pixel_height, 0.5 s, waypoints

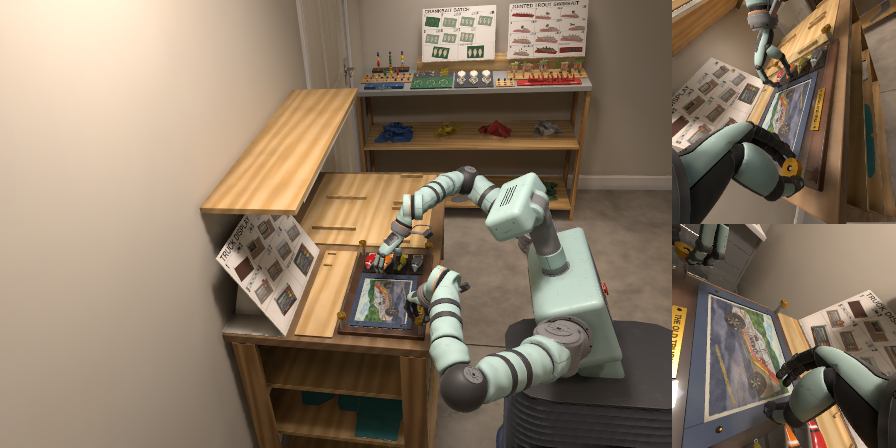R 60 1019 1360, -1 100 0, -88 -1 -47, 30, tips 13 19 103, 20 63 105, 5 62 105. L 119 1018 1131, 0 100 0, 63 0 -78, 19, tips 13 -21 104, 20 -53 106, 5 -53 105. Base. Camera 1085, -5 53 85, 100 10 0

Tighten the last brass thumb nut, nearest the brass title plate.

R389271057501500499503t500497501i500499500m500500500 L417318067500538500481t502473491i497517494m499511495
